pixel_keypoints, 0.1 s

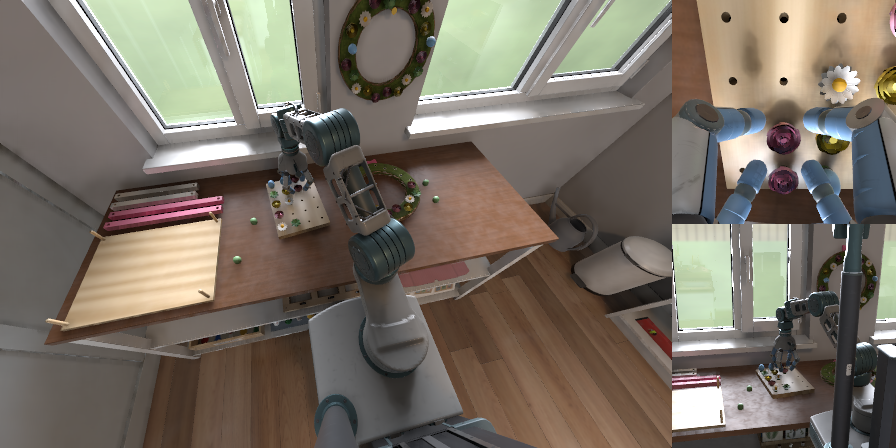R -155 -160 900, 0 57 82, -90 -35 24, 54, tips 0 -36 158, 37 0 157, 0 37 157, -37 0 157. Base. Camera 1489, 0 -57 -82

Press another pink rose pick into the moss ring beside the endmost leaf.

R457409516468447516455440512t500505500i496500500m500496500r504500500 B500500500
